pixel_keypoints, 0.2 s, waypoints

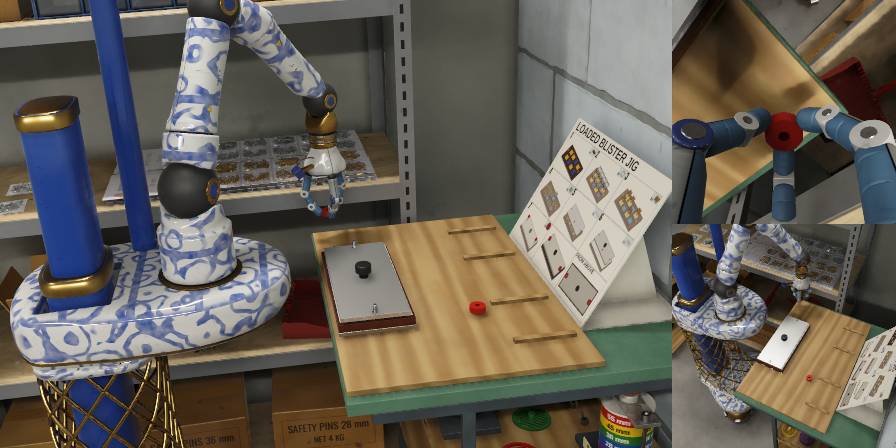R -18 -32 1819, 6 92 38, -38 -33 86, 24, tips 0 -20 146, 17 10 147, -18 11 146. Base. Camera 766, -6 -92 -39

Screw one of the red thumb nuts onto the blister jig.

R491403491499484496491478487t500505498i494497497m506497497
